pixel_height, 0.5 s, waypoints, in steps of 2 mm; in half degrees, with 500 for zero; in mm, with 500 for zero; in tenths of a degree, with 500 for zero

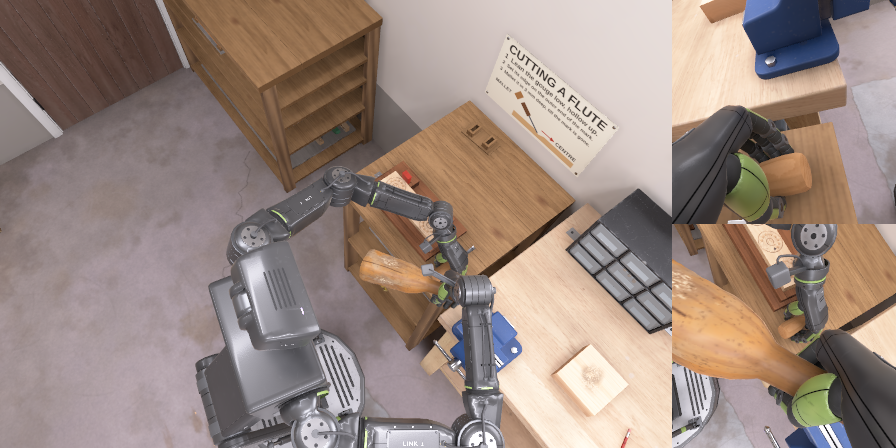R 227 1207 339, -32 90 -29, 34 39 85, 0, tips 15 47 121, 22 48 125, 5 43 122, -13 47 122, -27 47 109. L 288 1404 472, -24 96 -16, -79 -9 61, 34, tips -7 -20 121, 21 -66 125, 5 -70 125, -12 -73 122, -27 -72 109. Base. Camera 2278, -2 91 42, 100 2 0

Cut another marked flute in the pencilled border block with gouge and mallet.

R435299536501500502500t508535478i495466476m501493496l501499500 L442273437505510489527t520511504i500482500m500485501r500488500l500484500 B500500500
